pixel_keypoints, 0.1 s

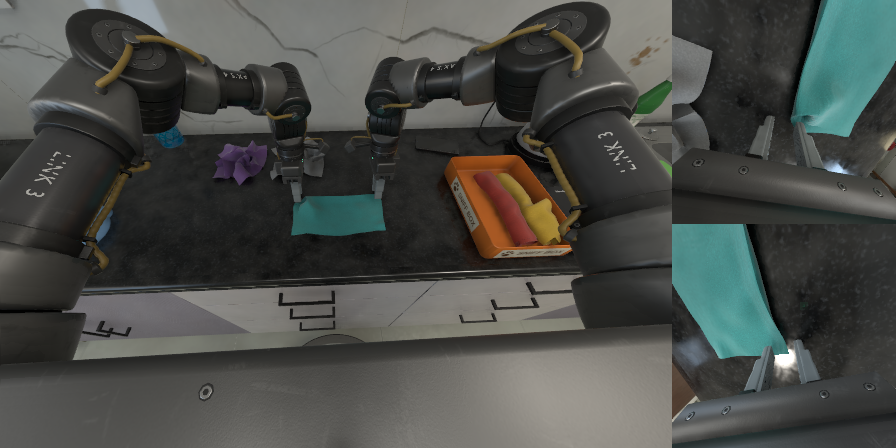R 122 -99 665, 1 71 70, -5 -70 71, 29. L -112 -88 659, 1 71 70, 5 70 -71, 28. Base. Head -3 56. Camera 520, 0 -56 -83

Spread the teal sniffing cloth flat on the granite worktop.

R545387489541453491538434498 L454392488461456490462439498 B500500500
